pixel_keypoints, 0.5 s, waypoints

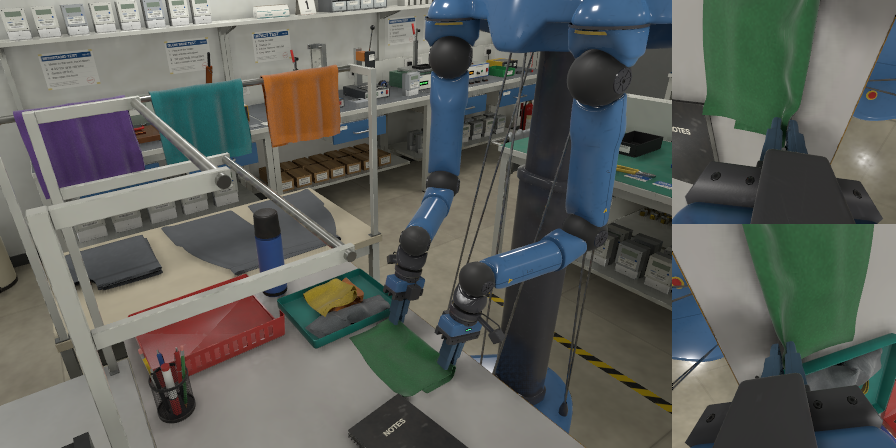R 161 249 1289, -16 93 33, -84 4 -54, 9. L 259 321 1136, -20 90 38, 85 -4 53, 11. Base. Camera 834, -5 -89 -45

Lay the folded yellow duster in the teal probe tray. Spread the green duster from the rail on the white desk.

R569579502564638501557640504 L625639502614702501606705504 B500500500
